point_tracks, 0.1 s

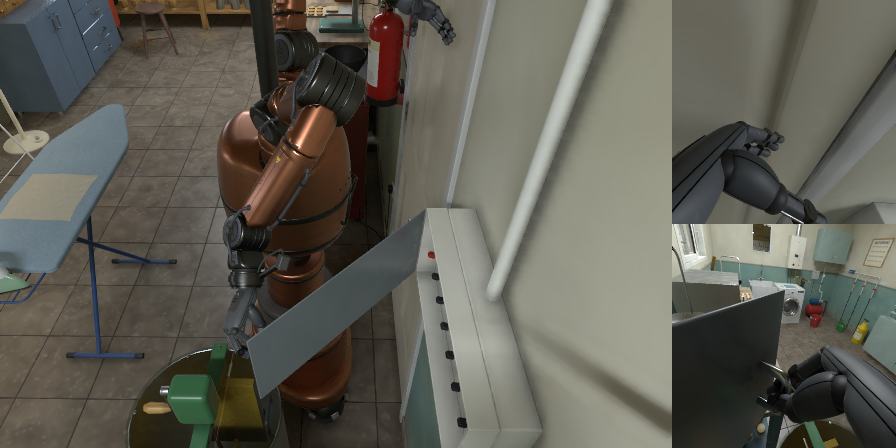R -133 228 847, 50 84 22, -64 53 -55, 0, tips 12 35 103, 17 41 105, 3 47 105, -11 44 102. L 217 -427 1052, 17 94 -28, -94 7 -34, 81, tips 13 10 103, 18 -89 104, 3 -89 105, -11 -90 102. Camera 2089, 0 -72 -69
0: (225.1, 295.8, 0.820)
1: (265.7, 345.4, 0.852)
2: (257.6, 352.9, 0.841)
3: (0.012, 0.035, 0.103)
4: (0.017, 0.041, 0.105)
5: (0.003, 0.047, 0.105)
6: (-0.011, 0.044, 0.102)
10: (419.7, -10.0, 1.086)
11: (411.8, 31.4, 1.035)
12: (450.8, 34.4, 1.069)
13: (0.013, 0.010, 0.103)
14: (0.018, -0.089, 0.104)
15: (0.003, -0.089, 0.105)
16: (-0.011, -0.090, 0.102)

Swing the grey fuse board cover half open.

0: (221.7, 285.2, 0.835)
1: (260.3, 335.9, 0.865)
2: (251.9, 342.8, 0.855)
3: (0.016, 0.059, 0.091)
4: (0.016, 0.025, 0.097)
5: (0.003, 0.041, 0.101)
6: (-0.010, 0.037, 0.099)
10: (420.1, -10.2, 1.087)
11: (412.2, 31.1, 1.037)
12: (451.1, 34.2, 1.071)
